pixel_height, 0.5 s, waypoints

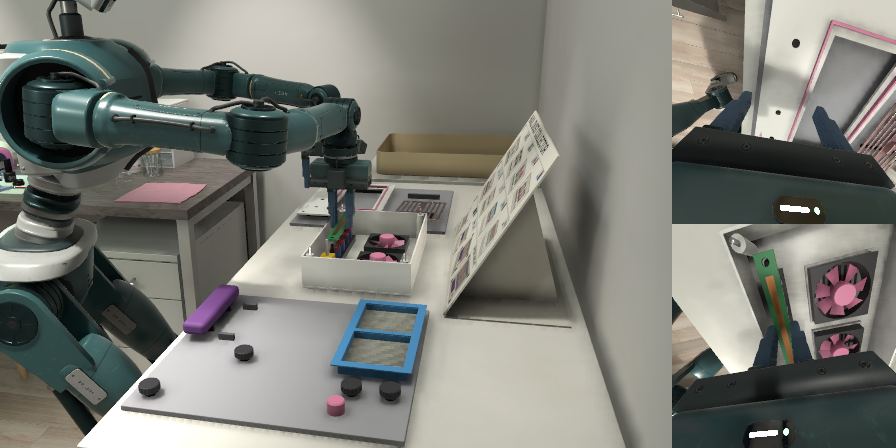R 4 391 1174, 0 100 0, 97 1 -23, 19. L -32 405 1515, 0 100 -1, 98 0 -22, 86. Base. Camera 462, -1 32 95, 100 2 0

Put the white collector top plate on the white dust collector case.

R340226060500500500481 L326193030501501501500 B500500500
